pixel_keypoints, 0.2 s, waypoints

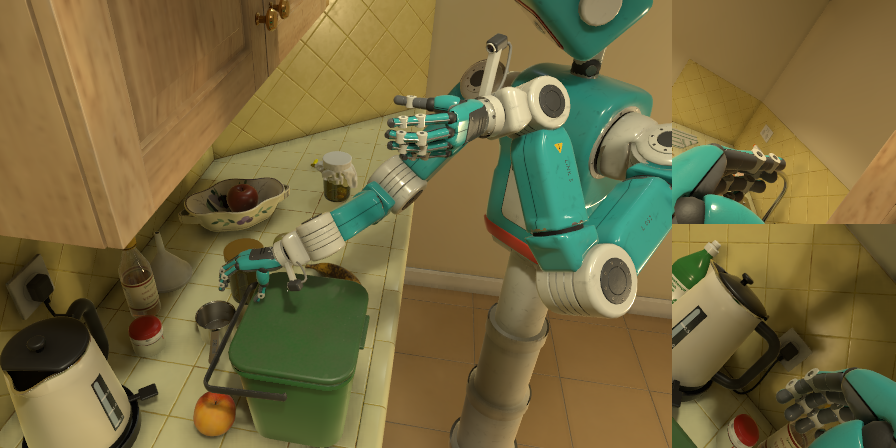R -153 108 840, -40 80 45, -92 -37 -15, 46, tips 10 3 82, 15 60 82, 2 57 83, -8 56 81, -19 57 73. L 63 -111 528, -98 -12 13, 17 -53 83, 63, tips 10 8 81, 14 -69 82, 3 -70 83, -8 -70 80, -19 -69 68. Camera 1716, 0 -81 -58

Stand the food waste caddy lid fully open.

R430509498425609498384586498t500499500i500500500m500502500r501504500l501504498 L683351500
